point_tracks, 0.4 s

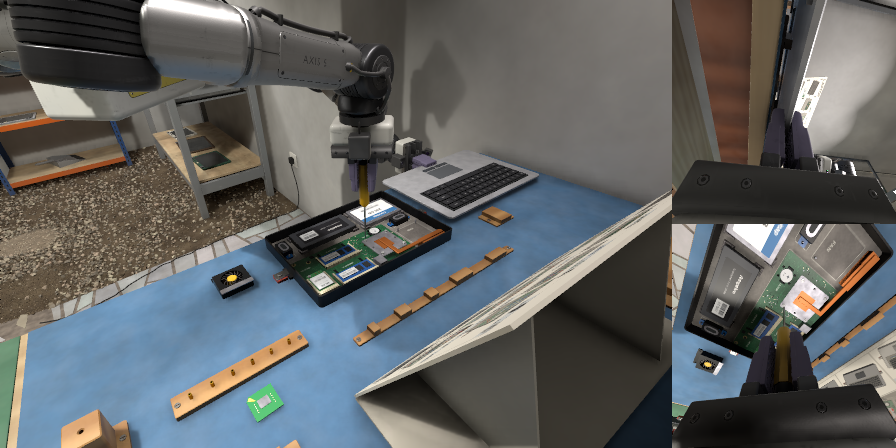R 47 -74 603, 7 84 53, 98 4 -19, 16. L 244 -154 943, 55 42 -72, -6 -84 -54, 5. Base. Camera 406, -7 -84 -54
0: (360.8, 107.7, 0.539)
1: (352.5, 179.4, 0.607)
2: (373.7, 179.7, 0.600)
10: (396.5, 152.1, 1.029)
11: (427.5, 160.3, 0.936)
12: (426.8, 168.9, 0.949)
base: (0.000, 0.000, 0.000)

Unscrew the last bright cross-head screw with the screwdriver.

0: (362.3, 108.1, 0.538)
1: (361.6, 177.8, 0.610)
2: (367.1, 182.2, 0.595)
10: (396.6, 152.2, 1.029)
11: (427.5, 161.1, 0.937)
12: (427.0, 168.1, 0.948)
